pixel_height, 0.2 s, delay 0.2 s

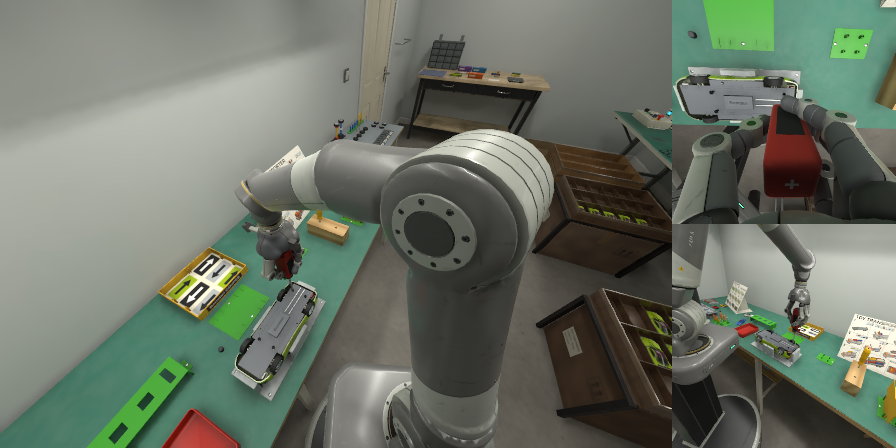R -154 570 385, 2 100 1, 45 -2 89, 35, tips 0 -27 174, 30 4 177, 0 32 178, -30 5 177. Base. Camera 813, 0 71 70, 100 0 0

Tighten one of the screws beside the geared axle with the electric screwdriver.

R285267236500500500485t500523491i500497499m500474490r500498499 B500500500
